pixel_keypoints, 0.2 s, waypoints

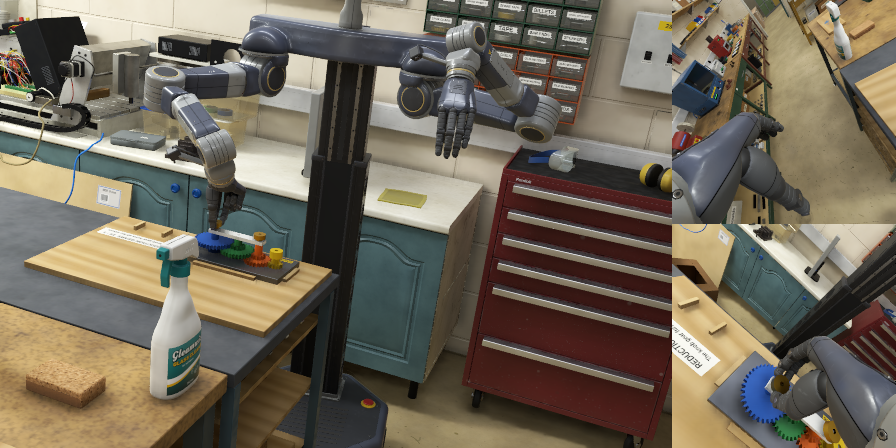R -276 -7 1761, -17 92 36, 18 -33 92, 20, tips 15 27 124, 24 61 126, 6 63 125, -10 43 56, -22 42 51. L 224 -167 1604, -11 93 34, 16 -32 93, 96, tips 15 12 123, 21 -106 124, 4 -106 125, -13 -107 122, -28 -104 102. Base. Camera 724, 11 -93 -34

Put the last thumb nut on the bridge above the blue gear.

R384421501378496504382492496t502515496i498490496m500495498r500500500l500500500 L614296500 B500500500
